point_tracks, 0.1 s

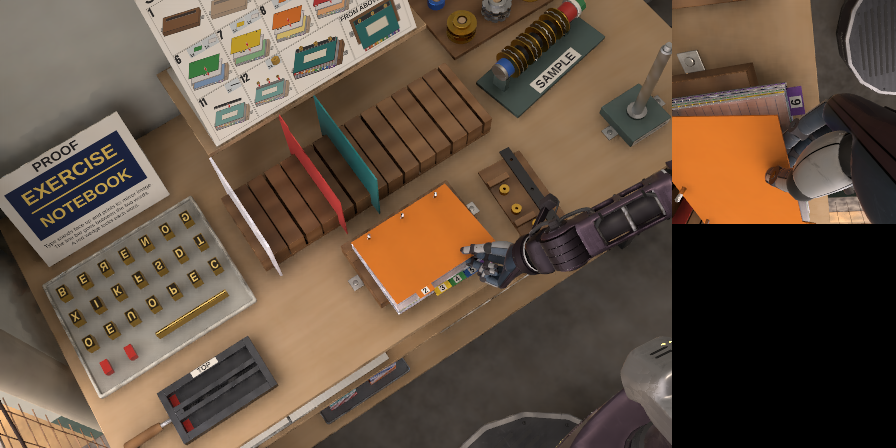R 223 48 1398, -89 -15 44, 30 54 79, 1, tips 12 33 104, 19 46 105, 5 46 105, -9 36 47, -18 35 43. Base. Camera 1413, -9 -38 -92
0: (537.8, 263.5, 1.345)
1: (466.1, 248.6, 1.389)
2: (468.3, 254.7, 1.406)
3: (0.012, 0.033, 0.104)
4: (0.019, 0.046, 0.105)
5: (0.005, 0.046, 0.105)
6: (-0.009, 0.036, 0.047)
7: (-0.018, 0.035, 0.043)
base: (0.000, 0.000, 0.000)

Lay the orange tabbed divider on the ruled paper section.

0: (540.4, 266.1, 1.341)
1: (467.8, 249.1, 1.381)
2: (471.3, 259.0, 1.407)
3: (0.012, 0.026, 0.104)
4: (0.020, 0.053, 0.105)
5: (0.005, 0.053, 0.105)
6: (-0.009, 0.035, 0.050)
7: (-0.018, 0.034, 0.046)
